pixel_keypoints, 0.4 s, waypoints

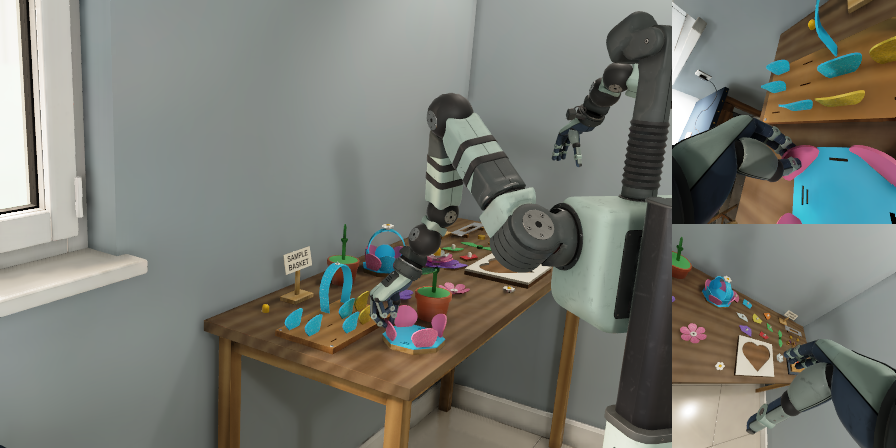R 579 -161 1826, -5 97 24, -28 -25 93, 81, tips 13 -10 103, 18 89 104, 3 90 105, -11 90 102. L 113 215 1615, 10 95 29, 96 -17 22, 5, tips 13 -30 105, 19 -47 106, 5 -47 105, -9 -36 47. Base. Camera 653, 5 -97 -24

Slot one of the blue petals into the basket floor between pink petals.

R734331500 L542544493555617495538622491t500506500i500492500m500492500r500502508 B500500500
